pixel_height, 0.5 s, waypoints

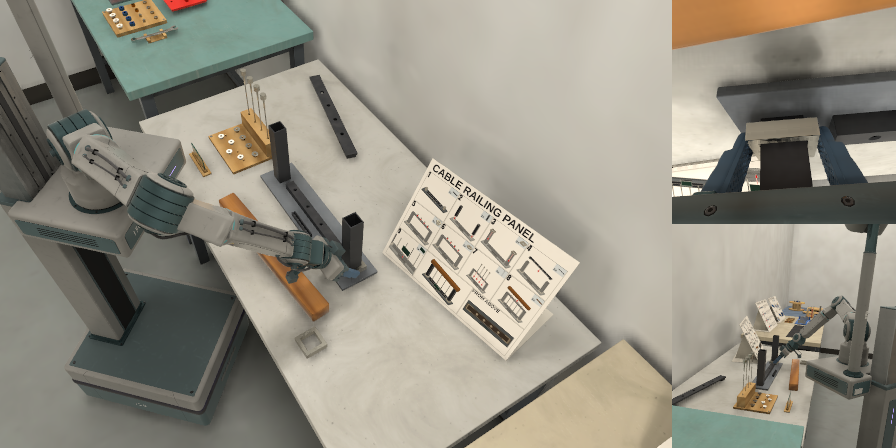R 30 1184 833, 55 76 34, -52 0 86, 57. Base. Camera 1220, 0 77 63, 100 0 0

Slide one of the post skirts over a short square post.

R346266026500500500488 B500500500
